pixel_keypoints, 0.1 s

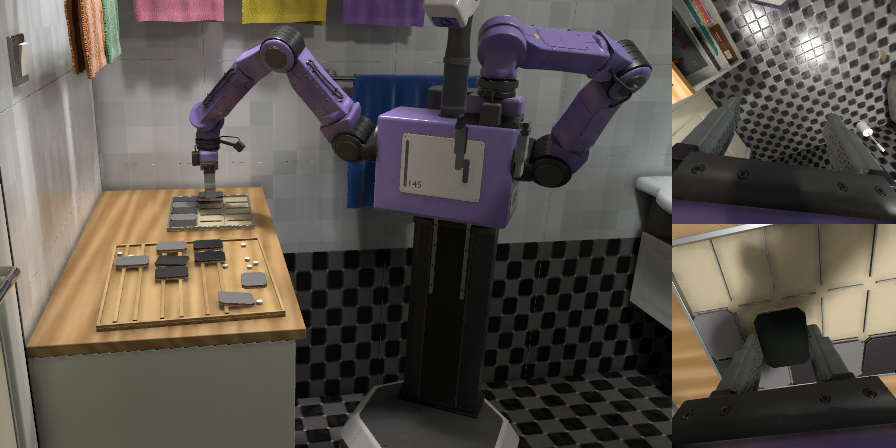R -357 -93 1885, -2 95 32, 20 32 -93, 52. L 271 -104 1179, -3 95 33, 92 15 -36, 94. Base. Camera 597, 3 -94 -33

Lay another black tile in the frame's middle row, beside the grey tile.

R372393517374449515374458520 L658310500 B500500500
